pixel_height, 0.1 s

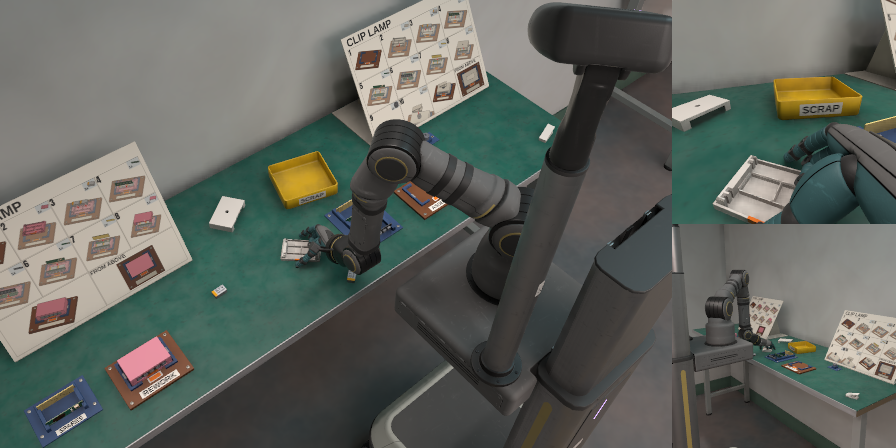R -95 1241 960, -71 71 4, 6 0 100, 51, tips 13 -4 105, 13 83 106, 5 37 62. Base. Camera 1252, -1 77 64, 100 1 0

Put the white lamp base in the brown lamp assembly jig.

R300248008500500500494t500505495i500496497m500500500 B500500500
